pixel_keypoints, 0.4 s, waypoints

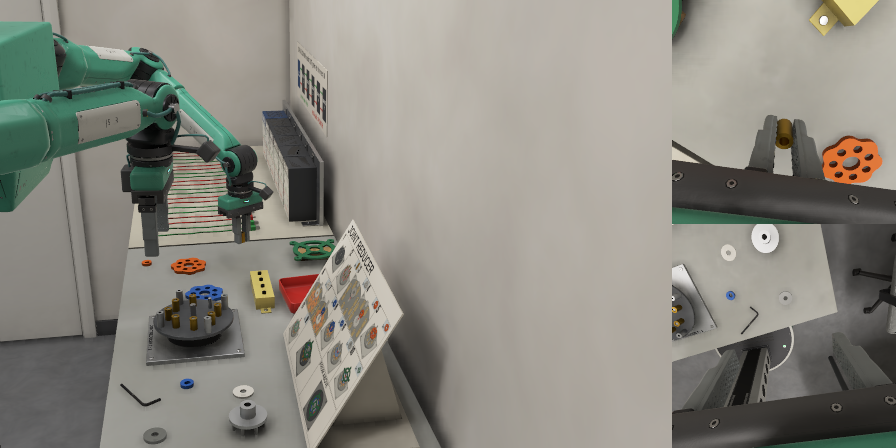R -282 18 1201, -2 93 36, 6 36 -93, 91. L -245 35 1989, -1 93 37, -73 24 -63, 15. Base. Camera 843, 1 -93 -37

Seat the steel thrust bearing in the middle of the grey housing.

R315514534324601516317630552 L394467438392537441398534438 B500500500
